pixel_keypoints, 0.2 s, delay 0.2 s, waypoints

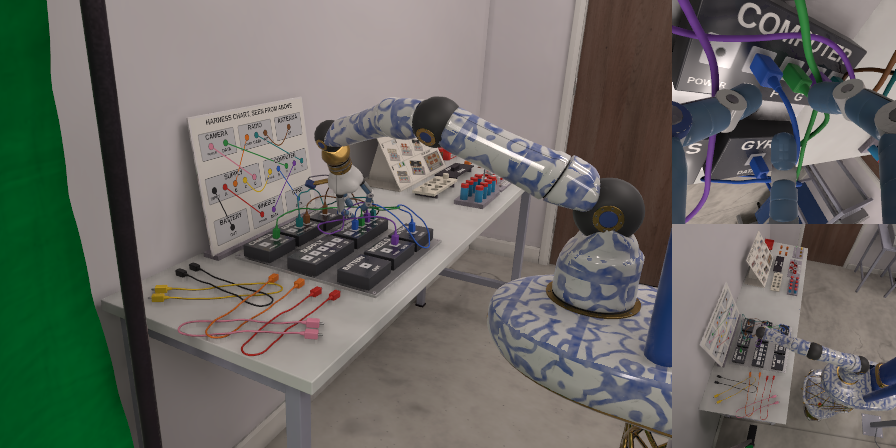R 50 -43 1482, 25 65 71, 47 -73 50, 33, tips 0 -24 147, 23 13 147, -20 12 146. Base. Camera 1375, 0 -94 -34

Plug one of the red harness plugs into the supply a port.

R525366500521437472529429478t500500500i498499500m499501500 B500500500
